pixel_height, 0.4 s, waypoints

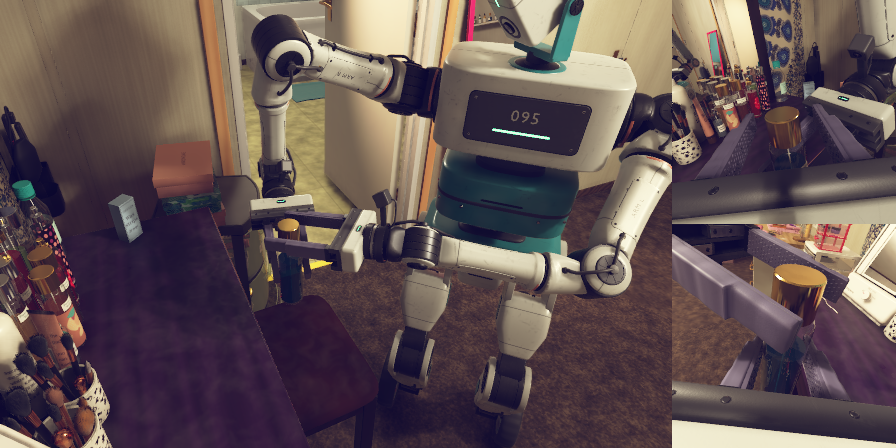R -74 608 677, 20 38 -90, -97 -1 -22, 48. L -92 526 704, -94 12 33, 33 0 94, 77. Camera 739, 1 59 81, 100 -2 0

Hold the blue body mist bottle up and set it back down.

R291272131500500500490 L285229215500500500500
